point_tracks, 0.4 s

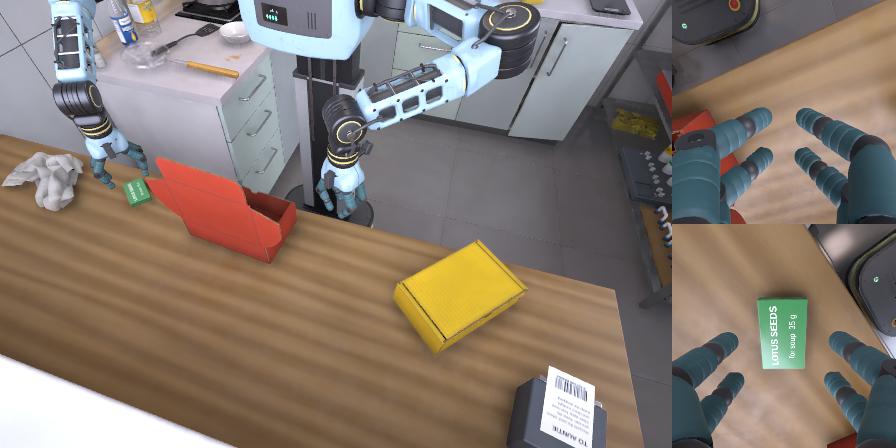R -547 -131 925, -1 61 79, 84 -42 34, 68, tips 18 -42 131, 19 42 131, -19 42 131, -19 -42 131. L 12 -43 787, -1 61 79, 76 52 -40, 17, tips 18 17 131, 19 -17 131, -19 -17 131, -19 17 131. Base. Camera 730, 1 -62 -79
0: (101.8, 135.4, 0.830)
1: (107.3, 179.1, 0.910)
2: (142.5, 166.4, 0.940)
3: (0.018, -0.042, 0.131)
4: (0.019, 0.042, 0.131)
5: (-0.019, 0.042, 0.131)
6: (-0.019, -0.042, 0.131)
10: (341.8, 163.1, 0.692)
11: (346.8, 207.8, 0.779)
12: (334.0, 199.4, 0.794)
13: (0.018, 0.017, 0.131)
14: (0.019, -0.017, 0.131)
15: (-0.019, -0.017, 0.131)
16: (-0.019, 0.017, 0.131)
base: (0.000, 0.000, 0.000)

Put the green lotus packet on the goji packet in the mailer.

0: (108.0, 145.4, 0.853)
1: (112.7, 187.2, 0.932)
2: (147.2, 174.5, 0.962)
3: (0.018, -0.043, 0.131)
10: (341.7, 163.1, 0.692)
11: (346.7, 207.8, 0.780)
12: (333.9, 199.4, 0.794)
